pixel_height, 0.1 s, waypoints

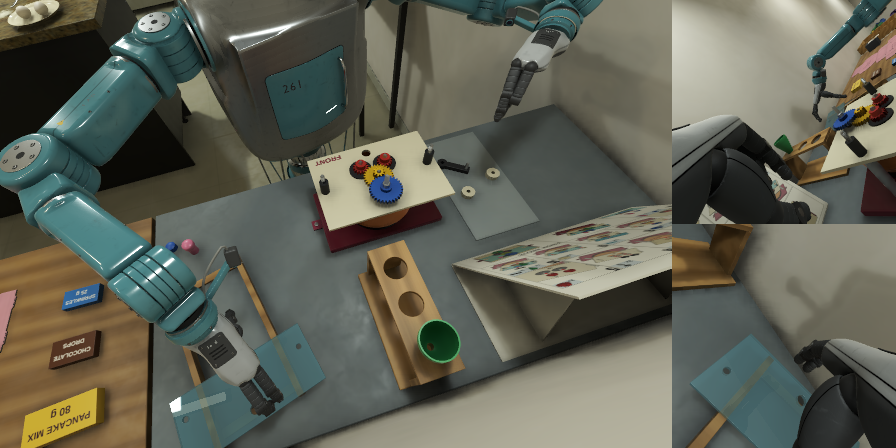R -181 529 58, -6 99 10, 56 12 -82, 96, tips 15 -31 111, 21 124 112, 4 125 113. L 271 401 451, -28 87 -41, 48 50 72, 16, tips 15 -25 124, 15 -69 126, 7 -43 74. Base. Camera 603, -7 87 49, 100 8 0

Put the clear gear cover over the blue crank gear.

R244366067500503501500t500500500i500500500m500500500 L500111202500499500501t500499500i500500500m500500499 B499500500
